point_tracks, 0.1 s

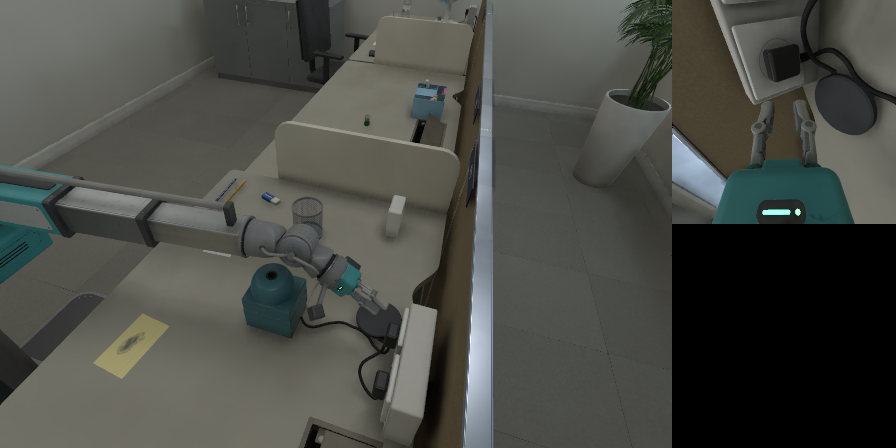R 82 160 713, 79 61 9, -46 48 75, 21. Camera 697, 3 -75 -67
0: (328.6, 267.9, 0.703)
1: (382.8, 301.4, 0.698)
2: (371.3, 308.0, 0.729)

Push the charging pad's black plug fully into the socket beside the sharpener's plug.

0: (334.8, 261.2, 0.721)
1: (385.5, 296.5, 0.719)
2: (371.9, 305.9, 0.742)
